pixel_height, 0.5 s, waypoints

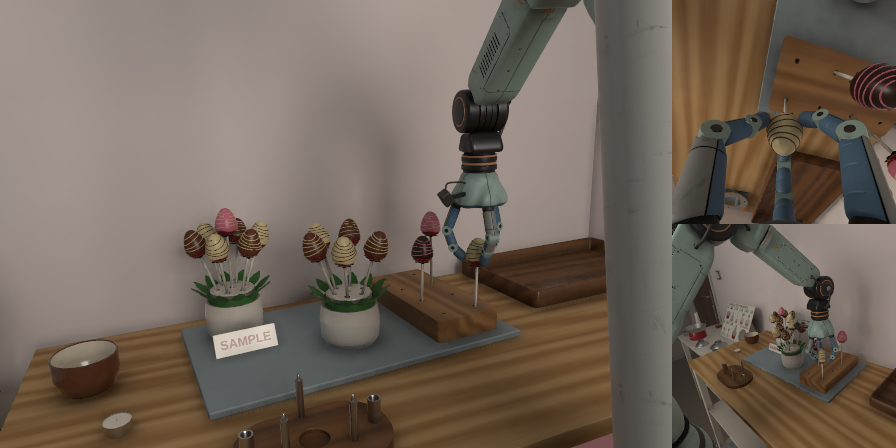R 244 263 873, 1 100 0, -15 0 99, 37, tips 0 -26 146, 24 14 146, -23 13 146. Base. Camera 415, -1 22 98, 100 5 0

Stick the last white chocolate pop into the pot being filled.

R466214225499485508485t500506498i493496498m507496497 B500500500
